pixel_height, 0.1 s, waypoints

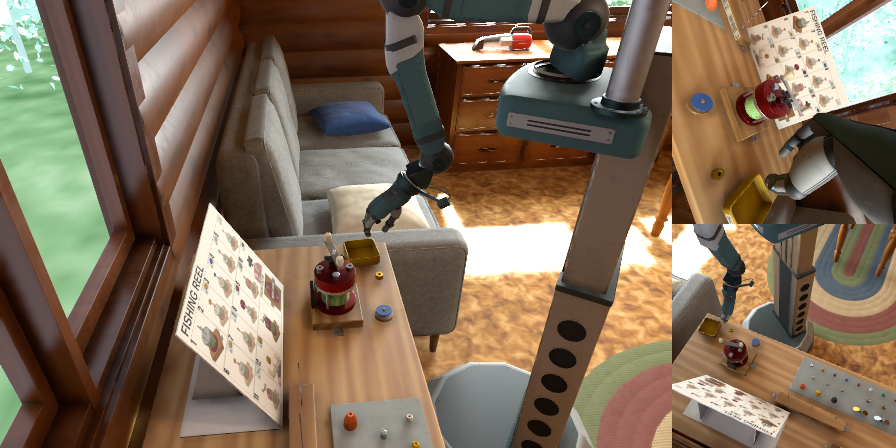R 93 685 1034, -15 94 30, -91 -1 -42, 18, tips 15 24 124, 15 70 125, 7 44 71. Base. Camera 839, -1 54 84, 100 1 0

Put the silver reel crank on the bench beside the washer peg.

R373222183501499500499t500500500i500500500m500500501 B500500500
